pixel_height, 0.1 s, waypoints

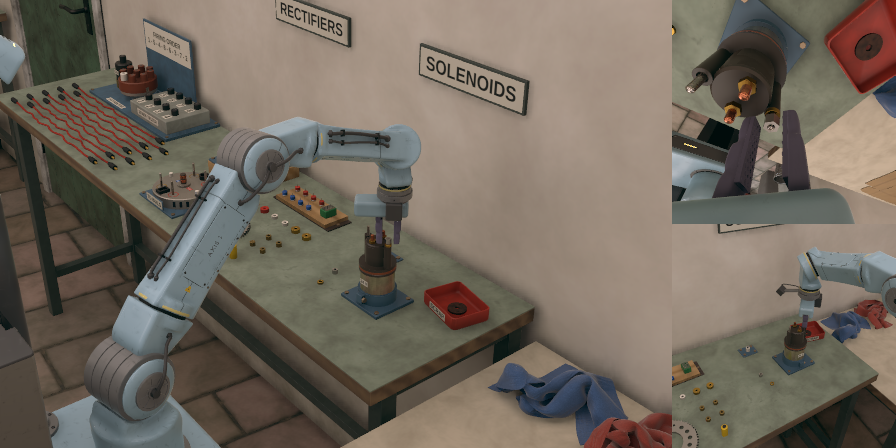R 105 915 1611, 0 100 -1, 100 0 -8, 22. Camera 1080, 0 48 88, 100 1 0

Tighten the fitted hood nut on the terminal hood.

R392235165500445500500
